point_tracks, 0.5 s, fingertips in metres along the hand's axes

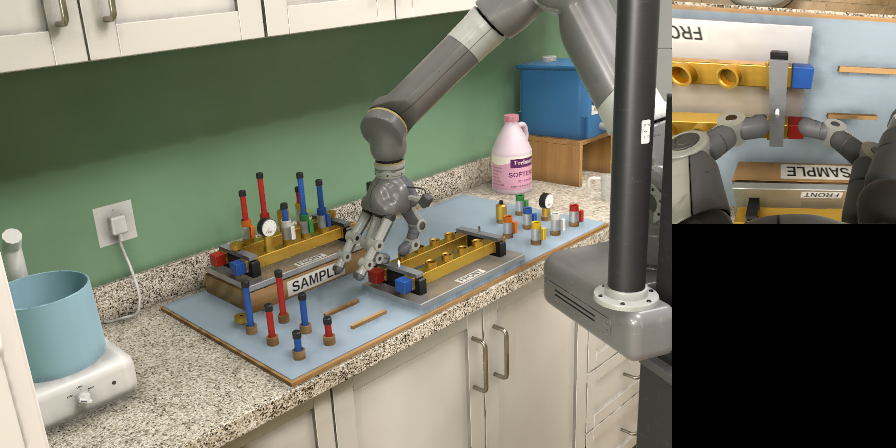R 120 69 1455, 8 95 31, -76 26 -60, 31, tips 0 -28 157, 30 123 158, 0 26 160, -30 124 158. Camera 1502, -9 -95 -31
0: (390.3, 200.6, 1.417)
1: (402.1, 253.2, 1.470)
2: (384.5, 260.3, 1.439)
3 thumb: (0.000, -0.028, 0.157)
4 index: (0.030, 0.123, 0.158)
5 middle: (0.000, 0.026, 0.160)
6 ring: (-0.030, 0.124, 0.158)

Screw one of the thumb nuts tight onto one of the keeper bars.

0: (387.8, 200.4, 1.416)
1: (400.2, 252.9, 1.470)
2: (381.7, 260.4, 1.438)
3 thumb: (0.000, -0.030, 0.160)
4 index: (0.030, 0.125, 0.156)
5 middle: (0.000, 0.028, 0.162)
6 ring: (-0.030, 0.125, 0.157)
